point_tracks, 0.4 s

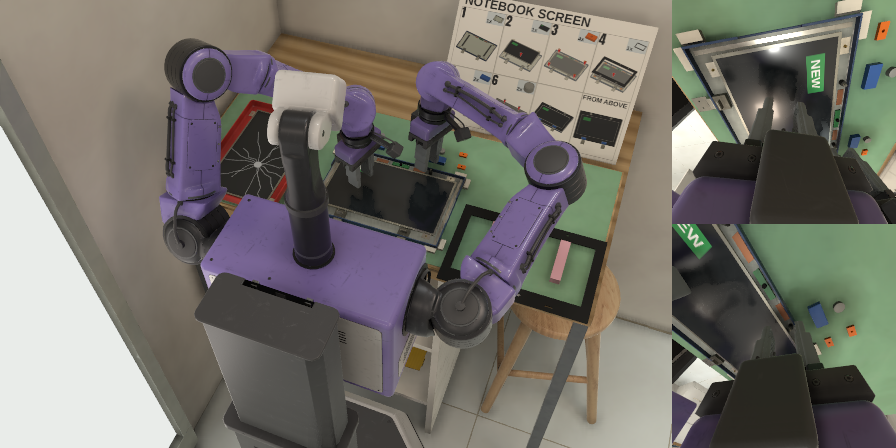R 199 -139 1602, -2 69 72, 68 -52 52, 30. L 54 -106 1586, 8 57 82, 67 -64 38, 30. Base. Camera 1228, -6 -62 -78
0: (432.3, 115.8, 1.515)
1: (418.9, 165.0, 1.589)
2: (433.0, 154.0, 1.615)
10: (356.7, 137.4, 1.488)
11: (367.3, 167.1, 1.595)
12: (352.2, 181.3, 1.576)
base: (0.000, 0.000, 0.000)

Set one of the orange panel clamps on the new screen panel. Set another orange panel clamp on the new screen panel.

0: (443.2, 112.1, 1.520)
1: (427.0, 158.3, 1.601)
2: (446.3, 151.2, 1.617)
10: (358.0, 118.1, 1.522)
11: (371.0, 151.6, 1.624)
12: (351.2, 160.5, 1.614)
